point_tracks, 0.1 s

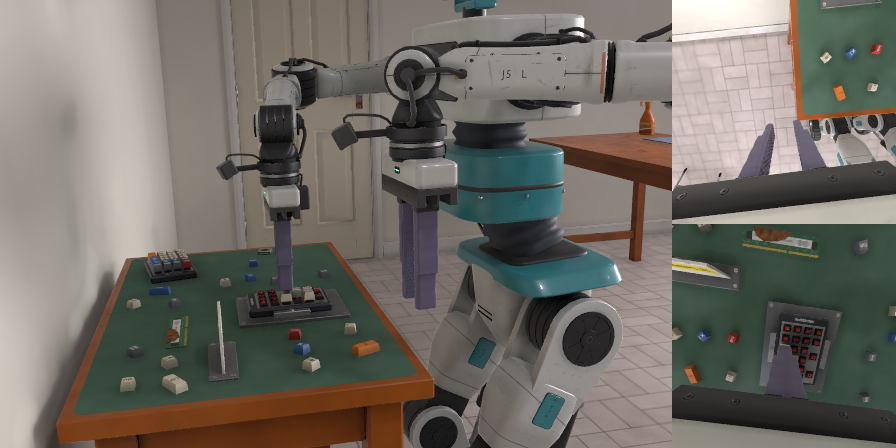R -84 96 1140, 4 98 22, -18 -21 96, 0. L 100 83 833, 4 97 22, -24 -20 95, 33. Base. Camera 1181, -4 -97 -22
0: (280.4, 210.1, 1.114)
1: (284.8, 282.9, 1.130)
2: (283.5, 279.4, 1.149)
10: (416.4, 194.1, 0.807)
11: (410.4, 285.5, 0.858)
12: (425.9, 298.5, 0.808)
base: (0.000, 0.000, 0.000)

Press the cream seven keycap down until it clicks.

0: (280.6, 214.3, 1.115)
1: (285.1, 287.1, 1.132)
2: (283.7, 283.5, 1.151)
